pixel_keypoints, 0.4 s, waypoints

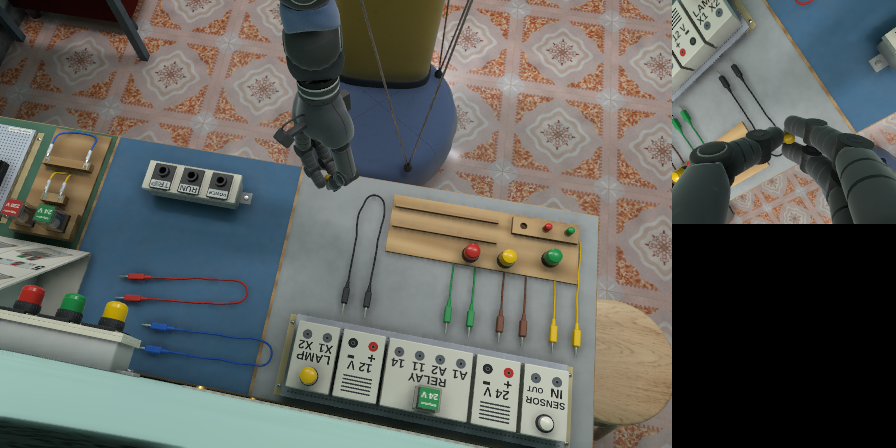R -10 -79 893, 8 60 79, -63 -59 51, 0, tips 0 -11 176, 15 9 178, -15 8 178. Base. Camera 949, -2 -34 -94

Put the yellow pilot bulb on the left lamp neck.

R383365518403426536396415531t500502499i500498499m500499500 B500500500
